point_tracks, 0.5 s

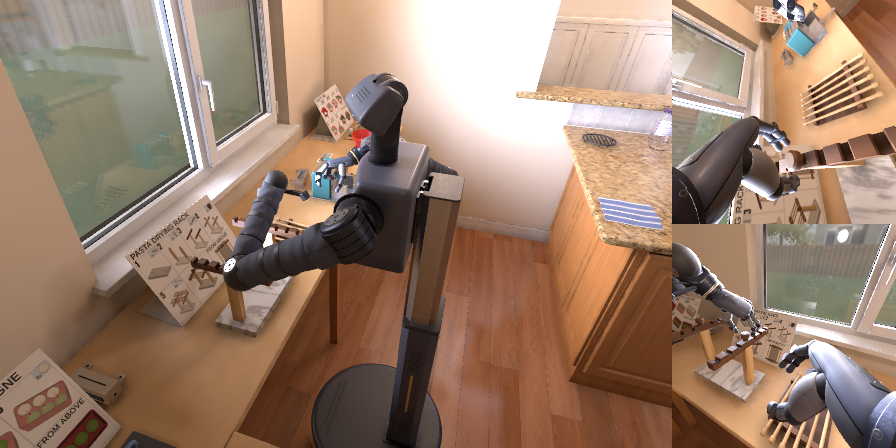R -28 -143 1525, -30 95 0, -95 -30 1, 53, tips 15 12 124, 24 81 125, 6 81 126, -10 40 66, -21 39 60. L -241 -30 1412, -36 78 52, 3 56 -83, 45, tips 15 -16 124, 24 -76 125, 7 -76 126, -10 -40 66, -21 -39 59. Base. Camera 1059, 0 -83 -56
0: (337.1, 155.1, 1.526)
1: (336.9, 188.2, 1.525)
2: (318.4, 182.5, 1.526)
3: (0.015, 0.012, 0.124)
4: (0.024, 0.081, 0.125)
5: (0.006, 0.081, 0.126)
6: (-0.010, 0.040, 0.066)
7: (-0.021, 0.039, 0.060)
10: (275.8, 186.2, 1.350)
11: (265.1, 219.6, 1.385)
12: (267.1, 209.5, 1.438)
13: (0.015, -0.016, 0.124)
14: (0.024, -0.076, 0.125)
15: (0.007, -0.076, 0.126)
16: (-0.010, -0.040, 0.066)
17: (-0.021, -0.039, 0.059)
base: (0.000, 0.000, 0.000)

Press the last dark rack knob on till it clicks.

4: (0.024, 0.080, 0.125)
7: (-0.021, 0.039, 0.059)
10: (262.9, 183.8, 1.317)
11: (263.4, 219.8, 1.357)
12: (265.6, 209.6, 1.410)
15: (0.006, -0.076, 0.126)
